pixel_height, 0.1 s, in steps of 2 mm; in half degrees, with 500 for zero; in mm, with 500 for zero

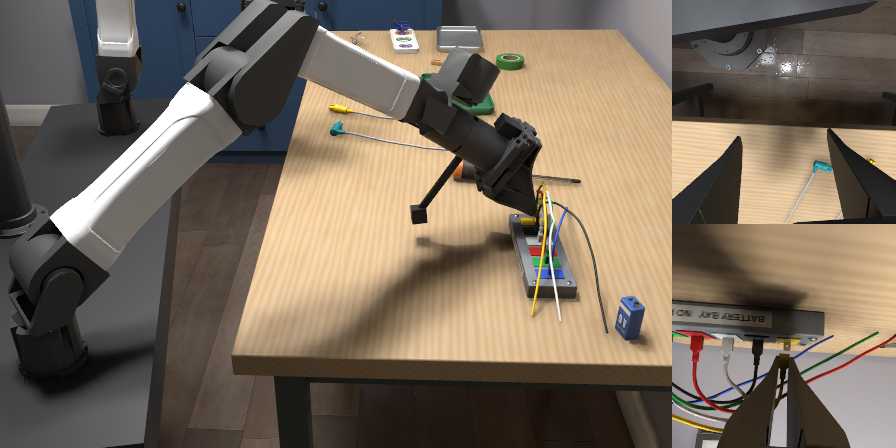R 255 524 913, 85 53 -2, 3 -2 100, 9. L -160 377 1208, -11 99 0, -8 -1 100, 75. Camera 1369, -1 51 86, 100 2 0

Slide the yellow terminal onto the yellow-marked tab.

R527207422500501501496 L243046496500500500500
